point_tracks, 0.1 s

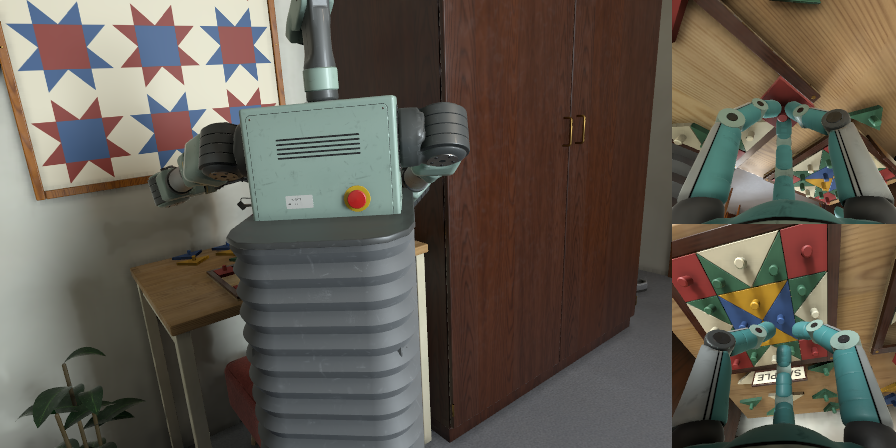R 26 -5 1431, 9 96 25, -99 5 16, 22, tips 0 -19 146, 16 9 146, -16 9 146. L -200 51 1419, 9 96 26, -25 -23 94, 7, tips 0 10 146, 11 -6 146, -11 -6 146. Base. Camera 462, -9 -96 -26
0: (339.9, 184.1, 1.401)
1: (349.7, 221.1, 1.428)
2: (336.6, 221.7, 1.435)
3: (0.000, -0.019, 0.146)
4: (0.016, 0.009, 0.146)
5: (-0.016, 0.009, 0.146)
10: (266.4, 202.1, 1.388)
11: (270.7, 238.2, 1.432)
12: (271.7, 240.5, 1.406)
13: (0.000, 0.010, 0.146)
14: (0.011, -0.006, 0.146)
15: (-0.011, -0.006, 0.146)
base: (0.000, 0.000, 0.000)

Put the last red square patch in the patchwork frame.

0: (339.8, 184.1, 1.401)
1: (349.7, 221.1, 1.428)
2: (336.6, 221.8, 1.435)
4: (0.017, 0.009, 0.146)
5: (-0.017, 0.009, 0.146)
10: (267.4, 203.7, 1.377)
11: (271.8, 240.5, 1.416)
12: (272.5, 242.2, 1.397)
13: (0.000, 0.002, 0.142)
14: (0.001, 0.000, 0.140)
15: (0.000, -0.001, 0.140)
